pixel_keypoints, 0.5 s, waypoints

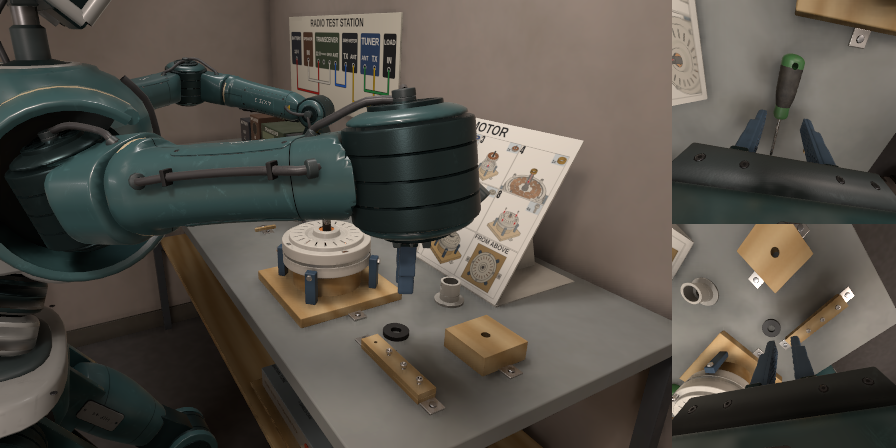R 95 77 704, 0 93 38, -3 38 -93, 20. L -42 -33 1103, -1 93 37, -91 14 -38, 48. Base. Camera 436, 0 -93 -36

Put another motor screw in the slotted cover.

R599555379594671388591700384 L480395500 B500500500
